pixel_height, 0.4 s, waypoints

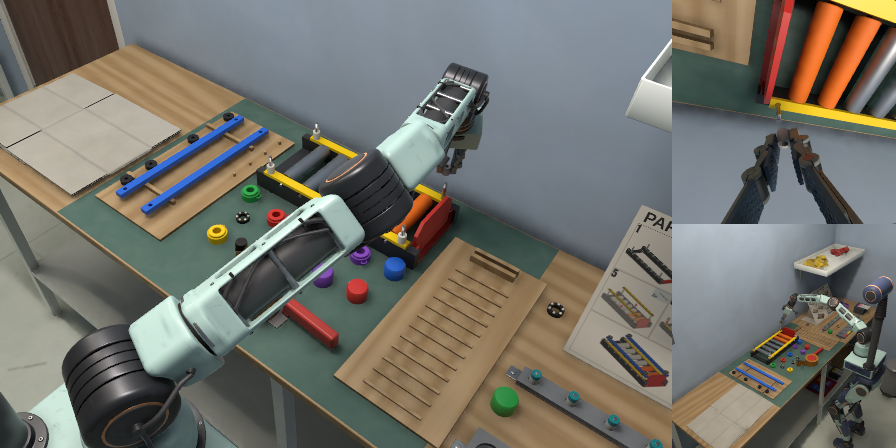R 251 764 958, 11 91 41, -99 5 15, 16. Base. Camera 924, 2 70 71, 100 -2 0

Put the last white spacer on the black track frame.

R447168148500501500485 B500500500
